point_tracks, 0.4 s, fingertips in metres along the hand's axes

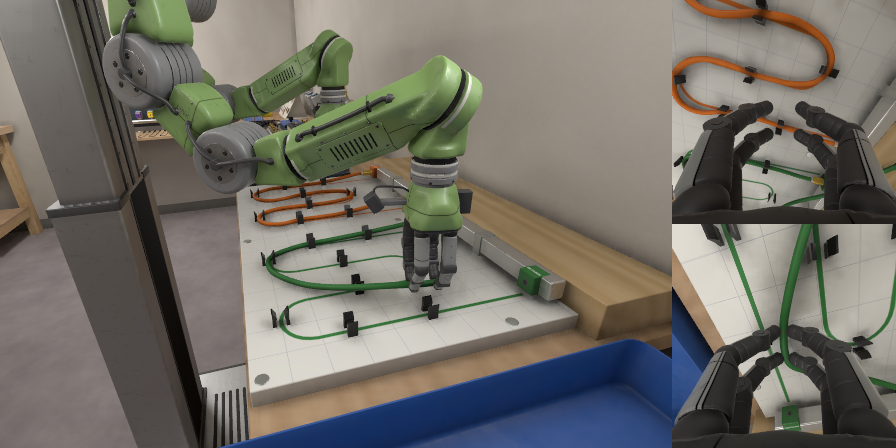R 132 80 533, 3 91 40, -4 -40 91, 5, tips 18 -11 147, 18 11 148, -18 13 147, -18 -8 147. L -1 -144 892, 3 91 40, 86 -23 46, 24, tips 19 20 147, 18 -20 146, -18 -20 147, -18 20 147. Base. Camera 299, -3 -92 -40
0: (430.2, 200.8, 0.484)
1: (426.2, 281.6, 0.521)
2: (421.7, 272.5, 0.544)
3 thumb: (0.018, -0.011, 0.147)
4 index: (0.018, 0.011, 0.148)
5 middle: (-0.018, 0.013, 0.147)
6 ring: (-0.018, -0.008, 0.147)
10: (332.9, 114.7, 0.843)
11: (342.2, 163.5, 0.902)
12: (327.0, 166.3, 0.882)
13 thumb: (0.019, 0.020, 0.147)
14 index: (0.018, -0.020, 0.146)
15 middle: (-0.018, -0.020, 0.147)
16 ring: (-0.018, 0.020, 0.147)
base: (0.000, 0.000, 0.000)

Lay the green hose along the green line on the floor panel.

0: (431.2, 152.9, 0.452)
1: (425.1, 241.9, 0.491)
2: (420.1, 235.6, 0.509)
3 thumb: (0.018, 0.010, 0.138)
4 index: (0.018, -0.017, 0.133)
5 middle: (-0.018, -0.014, 0.133)
6 ring: (-0.018, 0.018, 0.133)
10: (332.6, 114.6, 0.843)
11: (342.0, 163.4, 0.902)
12: (326.7, 166.2, 0.882)
13 thumb: (0.018, 0.021, 0.147)
14 index: (0.018, -0.020, 0.147)
